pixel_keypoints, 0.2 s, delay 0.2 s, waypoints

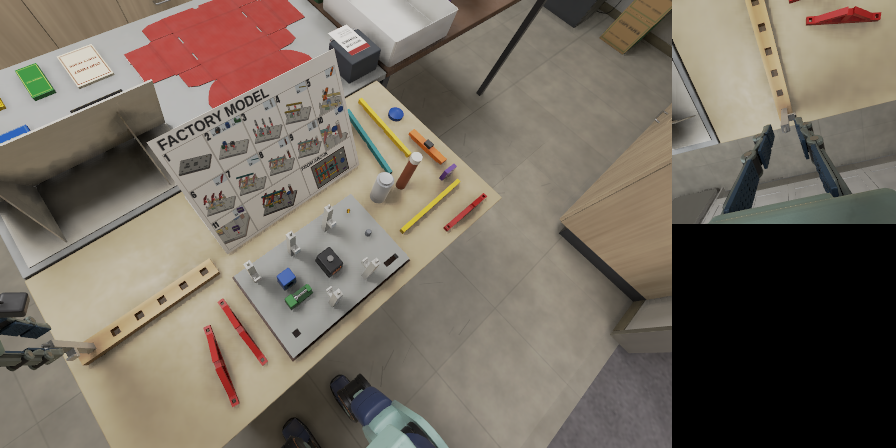R -471 189 505, -11 40 91, 64 73 -24, 38. Base. Camera 741, 10 -39 -92

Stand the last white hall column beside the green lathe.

R154672556209656543224699546 B500500500
